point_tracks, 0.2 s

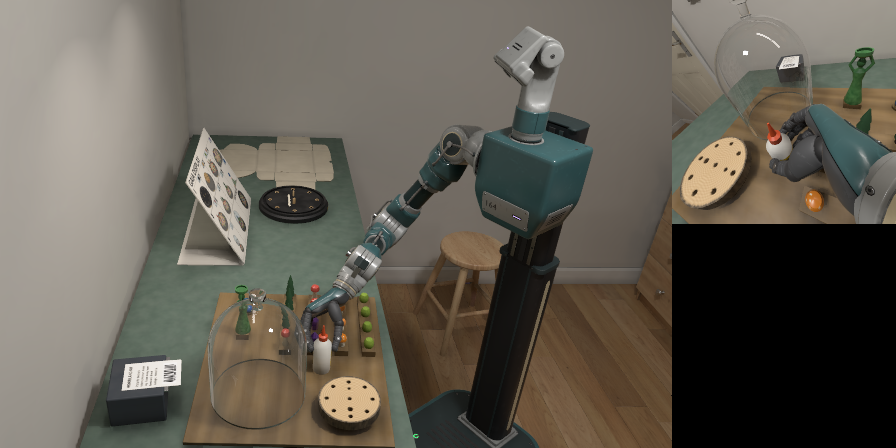R -32 274 1337, 3 94 -34, -99 -1 -11, 37, tips 15 19 124, 21 71 126, 4 71 125, -13 63 121, -28 66 109. Base. Camera 965, 6 -87 -49
0: (319.6, 292.4, 1.378)
1: (333.5, 344.4, 1.340)
2: (308.1, 344.9, 1.334)
3: (0.015, 0.019, 0.124)
4: (0.021, 0.071, 0.126)
5: (0.004, 0.071, 0.125)
6: (-0.013, 0.063, 0.121)
7: (-0.028, 0.066, 0.109)
base: (0.000, 0.000, 0.000)

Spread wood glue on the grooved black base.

0: (319.6, 292.6, 1.377)
1: (334.2, 344.7, 1.340)
2: (307.3, 345.1, 1.333)
3: (0.015, 0.017, 0.124)
4: (0.021, 0.073, 0.126)
5: (0.004, 0.074, 0.125)
6: (-0.013, 0.066, 0.121)
7: (-0.028, 0.068, 0.109)
